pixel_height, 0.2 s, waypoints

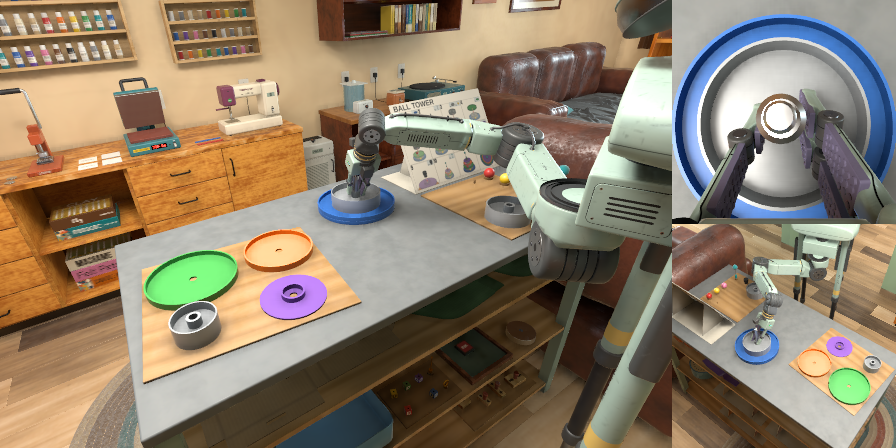R 35 456 1042, -17 87 46, 94 0 34, 26. Base. Camera 521, -3 48 87, 100 6 0

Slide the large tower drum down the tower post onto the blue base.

R355187065500500500513 B499501500
